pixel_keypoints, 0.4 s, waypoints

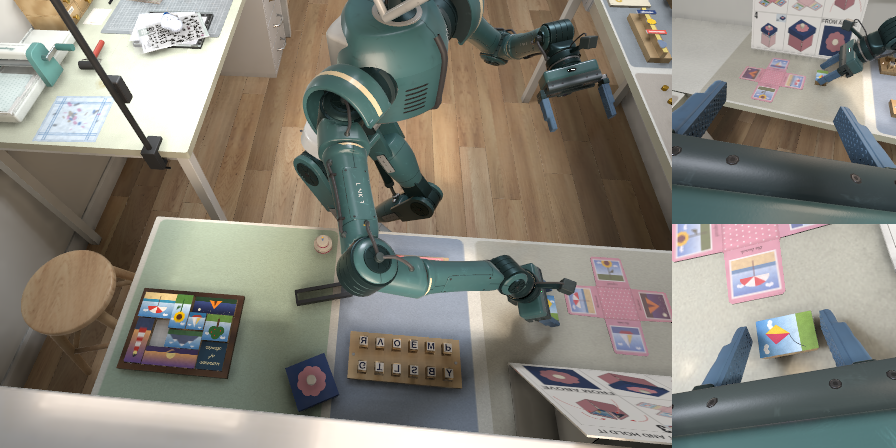R 480 184 895, 71 40 57, -7 85 -52, 70. L 543 -233 879, 18 97 -17, -96 21 16, 110. Base. Camera 907, -2 -51 -86

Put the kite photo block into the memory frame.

R687595499707598494714643505 B500500500
